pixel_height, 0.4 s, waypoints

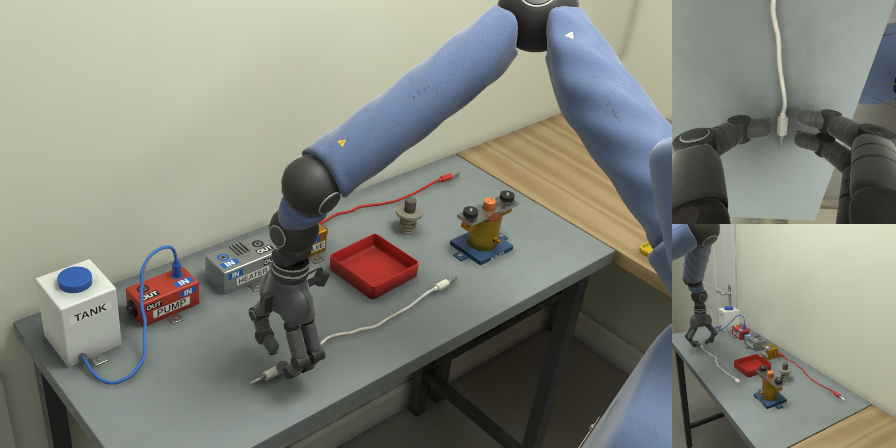R -30 1040 1106, -5 100 -4, 63 0 -78, 26, tips 0 -25 159, 15 24 160, -15 24 160. Base. Camera 1072, 3 56 82, 100 -6 0

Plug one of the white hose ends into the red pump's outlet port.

R278370005501500498500t500499500i500501500m500501500 B500500500
